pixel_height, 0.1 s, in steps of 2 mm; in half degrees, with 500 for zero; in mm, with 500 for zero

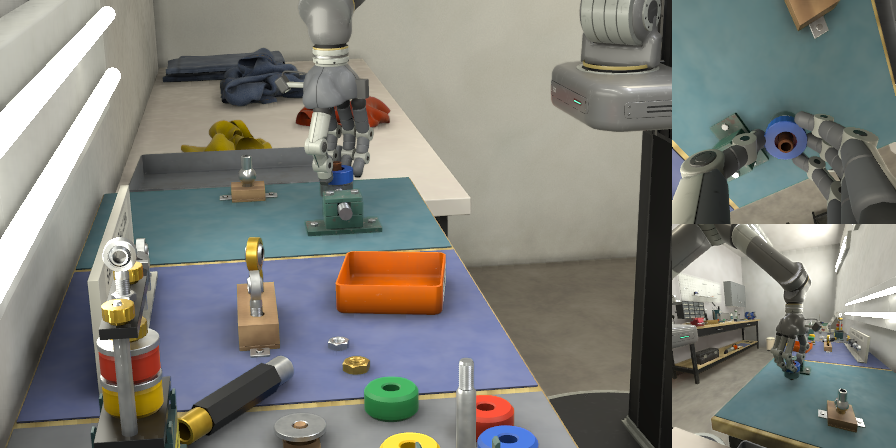R -16 466 1843, 0 100 1, 45 -1 89, 50, tips 0 -35 176, 30 22 177, 0 38 178, -30 24 177. Camera 1399, -1 29 96, 100 3 0

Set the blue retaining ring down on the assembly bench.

R335165467500447500485t500530489i500489496m500478495r500486495
